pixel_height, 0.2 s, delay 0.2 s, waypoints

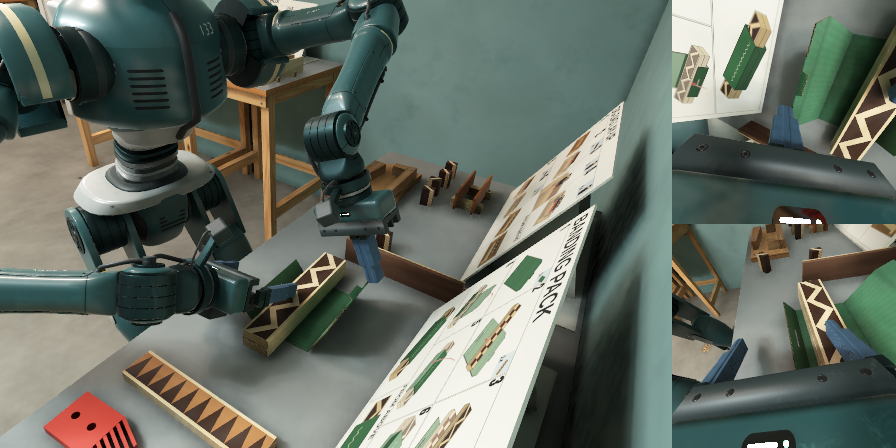R -94 459 538, 51 47 72, 85 -10 -52, 110. L 82 409 504, 35 91 -23, -77 42 48, 0. Base. Camera 500, 3 54 84, 100 -6 0

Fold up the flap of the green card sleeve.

R256286023501500511499 L386289070513500522548 B500500500
